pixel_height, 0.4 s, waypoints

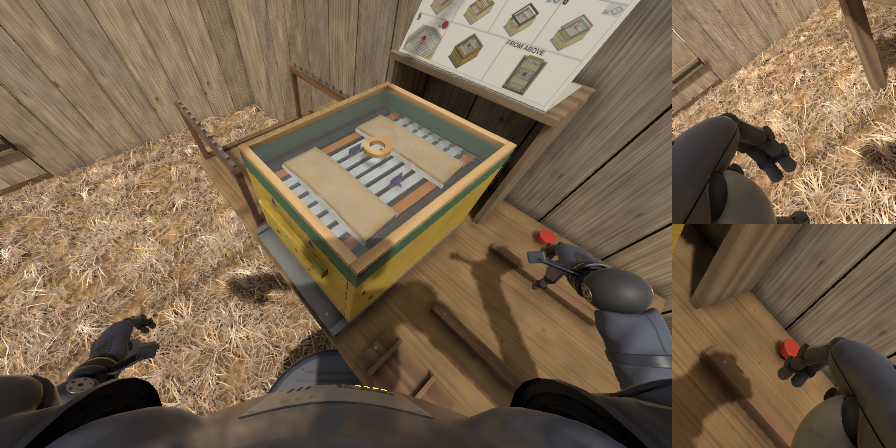R 506 545 254, 12 99 12, 54 -16 82, 76, tips 15 1 125, 23 91 126, 6 93 125, -10 40 66, -21 39 60. L -442 625 117, 1 98 18, 57 14 -81, 34, tips 15 -22 124, 23 -72 125, 6 -71 125, -10 -40 66, -22 -39 59. Base. Head 0 54. Camera 663, 0 81 58, 100 0 0

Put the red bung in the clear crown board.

R550250100505523514478t501511500i500494500m500493500r500500500l499500499 L150336038t501500500i500499500m500500500r500500500l500500500 B500500500
